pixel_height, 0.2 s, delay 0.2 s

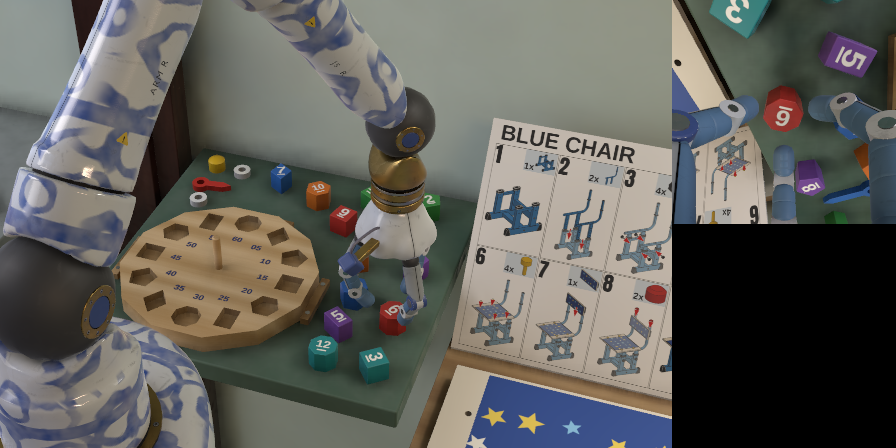R 65 888 990, 0 100 1, -40 -1 91, 44, tips 0 -30 147, 26 15 146, -26 15 146. Base. Camera 935, 0 62 79, 100 0 0

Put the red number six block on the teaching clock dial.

R394308029500500500493t500505500i496498500m504498500 B500500500
